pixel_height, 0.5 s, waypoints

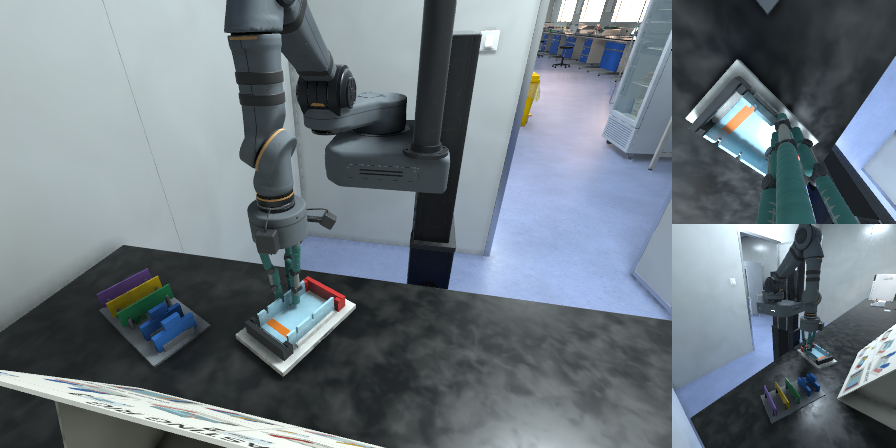R -111 460 516, 0 100 0, -77 0 64, 24. Base. Camera 505, -2 51 86, 100 4 0

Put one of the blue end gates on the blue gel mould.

R273279087500500500512
